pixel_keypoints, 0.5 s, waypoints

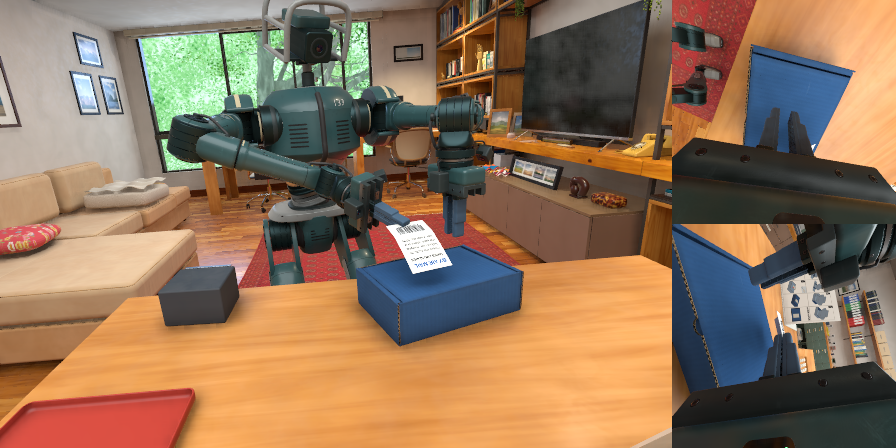R 123 -1 713, 66 44 -61, 3 -83 -56, 0. L 225 9 726, 7 96 28, 34 24 -91, 14. Base. Camera 377, -7 -96 -29

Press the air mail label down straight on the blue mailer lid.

R535458508581500513583487513 L620413482626512481614505482
